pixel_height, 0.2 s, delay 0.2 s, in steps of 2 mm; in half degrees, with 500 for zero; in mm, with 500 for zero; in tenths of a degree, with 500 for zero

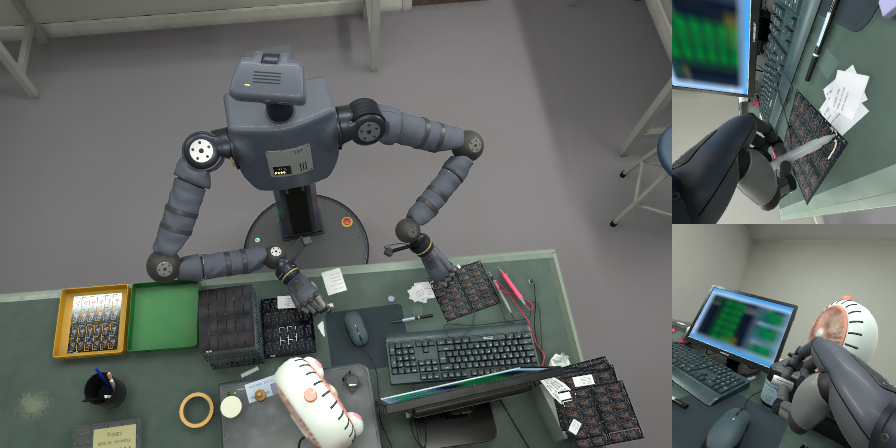R -68 1628 521, 64 63 -45, 22 -71 -67, 1, tips 18 34 107, 19 56 108, 7 45 63, -10 43 56, -22 41 51. L 299 1710 660, 65 75 15, -22 -1 98, 2, tips 18 -34 107, 19 -56 108, 7 -45 63, -10 -43 56, -22 -42 51. Base. Camera 2531, -3 90 44, 100 3 0

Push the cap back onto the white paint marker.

R328309452500500500499t500505498i501495497m500500500r500500500l501500501 L449273410500500500498t501495498i501505497m500500500r500501500l501500501 B500500500
